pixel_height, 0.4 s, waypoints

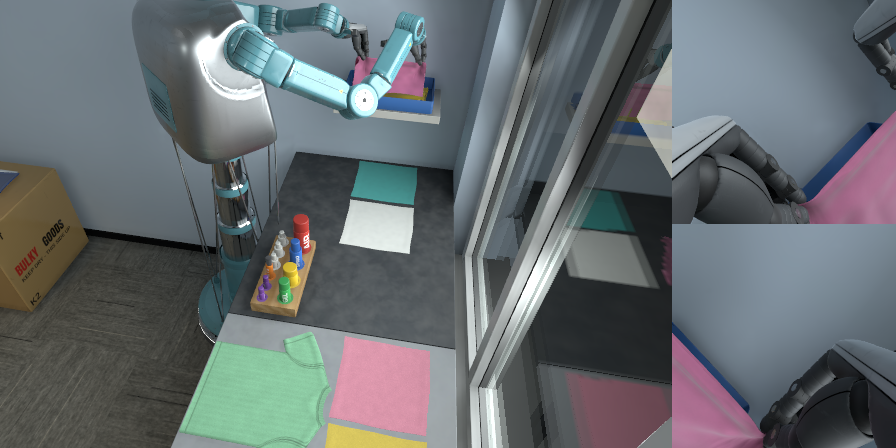R 291 655 1523, 30 94 19, 24 -27 93, 0, tips 12 39 125, 21 45 124, 3 48 125. L 111 656 1558, 34 93 10, -47 27 -84, 0, tips 15 -36 125, 21 -49 125, 4 -47 124. Base. Camera 1193, 1 68 73, 100 -2 0

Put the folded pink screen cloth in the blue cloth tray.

R417072492501501501500t506529486i497485492m502491495 L363067491500500500500t501485495i499511496m500503498 B500500500
